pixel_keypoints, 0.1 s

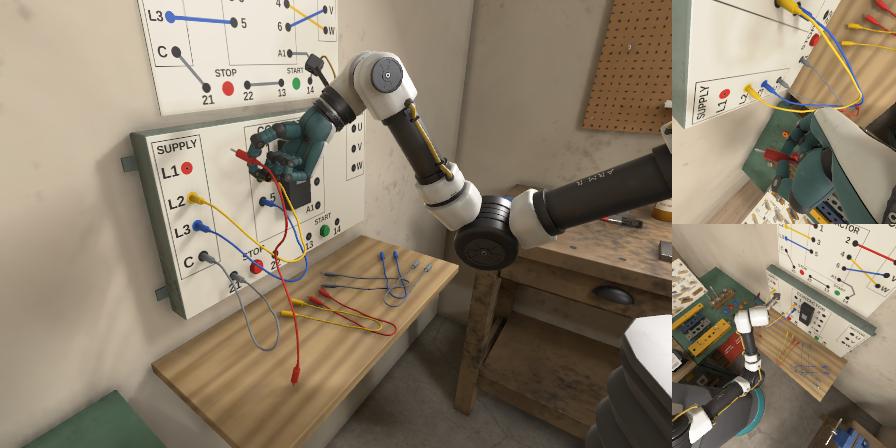R -135 -93 547, -81 36 -47, -13 66 74, 1, tips 17 35 106, 19 56 108, 7 45 63, -10 43 56, -22 42 51. Base. Camera 549, -2 -91 -41

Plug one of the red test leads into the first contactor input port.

R480398526414422537415434530t502514492i503484490m500499501r500499500l500500500
